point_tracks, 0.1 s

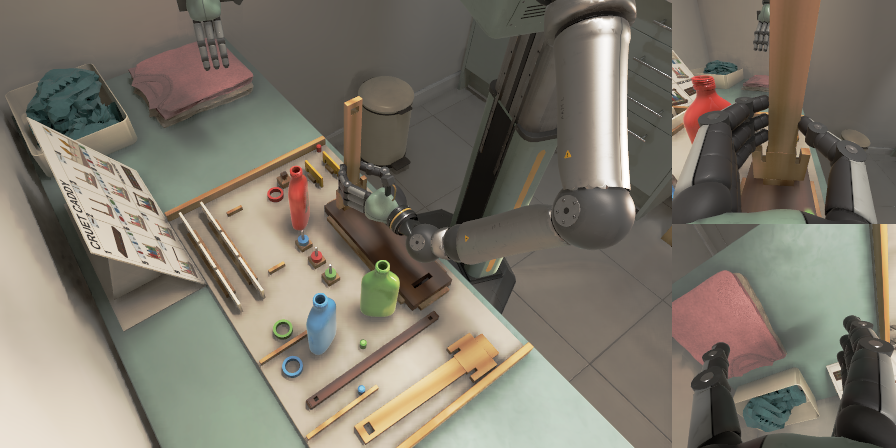R -309 -449 1225, 0 60 80, 24 78 -58, 126, tips 0 -75 145, 23 74 147, 0 74 147, -23 74 147. L 41 -114 1075, -58 -65 49, 81 -47 34, 30, tips 0 24 144, 23 -24 147, 0 -23 147, -23 -23 146. Base. Camera 949, -1 -60 -80
0: (201.5, -1.9, 1.129)
1: (209.3, 28.5, 1.268)
2: (214.8, 61.3, 1.183)
3: (0.000, -0.075, 0.145)
4: (0.023, 0.074, 0.147)
5: (0.000, 0.074, 0.147)
6: (-0.023, 0.074, 0.147)
10: (387.9, 206.0, 1.016)
11: (362.5, 166.5, 1.083)
12: (344.3, 176.4, 1.066)
13: (0.000, 0.024, 0.144)
14: (0.023, -0.024, 0.147)
15: (0.000, -0.023, 0.147)
16: (-0.023, -0.023, 0.146)
base: (0.000, 0.000, 0.000)

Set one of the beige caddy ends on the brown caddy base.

10: (387.4, 207.4, 1.019)
11: (359.4, 169.3, 1.083)
12: (346.6, 176.3, 1.071)
13: (0.000, 0.003, 0.136)
14: (0.023, -0.011, 0.143)
15: (0.000, -0.011, 0.143)
16: (-0.023, -0.013, 0.143)
